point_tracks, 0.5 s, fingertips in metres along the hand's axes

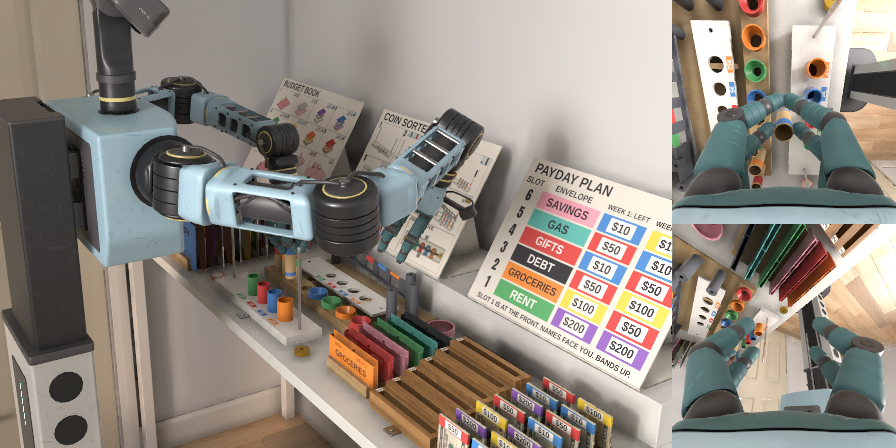R 109 33 1512, -40 81 43, -32 31 -89, 60, tips 19 -38 131, 19 38 131, -19 38 131, -19 -38 131. L -87 47 1788, 14 98 12, -85 18 -49, 0, tips 19 6 131, 19 -7 131, -19 -17 131, -19 17 131. Base. Camera 788, 0 -94 -34
0: (428.7, 184.7, 1.461)
1: (403.3, 234.2, 1.548)
2: (391.7, 249.5, 1.476)
3 thumb: (0.019, -0.038, 0.131)
4 index: (0.019, 0.038, 0.131)
5 middle: (-0.019, 0.038, 0.131)
6 ring: (-0.019, -0.038, 0.131)
10: (284.2, 188.1, 1.774)
11: (288.7, 246.6, 1.783)
12: (297.2, 244.7, 1.793)
13 thumb: (0.019, 0.006, 0.131)
14 index: (0.019, -0.007, 0.131)
15 middle: (-0.019, -0.017, 0.131)
16 ring: (-0.019, 0.017, 0.131)
base: (0.000, 0.000, 0.000)

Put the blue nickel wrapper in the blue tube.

0: (428.8, 184.7, 1.461)
1: (403.5, 234.3, 1.548)
2: (391.8, 249.6, 1.476)
3 thumb: (0.019, -0.039, 0.131)
10: (267.9, 194.4, 1.723)
11: (272.0, 254.7, 1.732)
12: (280.9, 252.8, 1.741)
13 thumb: (0.019, 0.003, 0.130)
14 index: (0.019, -0.003, 0.129)
15 middle: (-0.019, -0.011, 0.129)
16 ring: (-0.019, 0.011, 0.129)
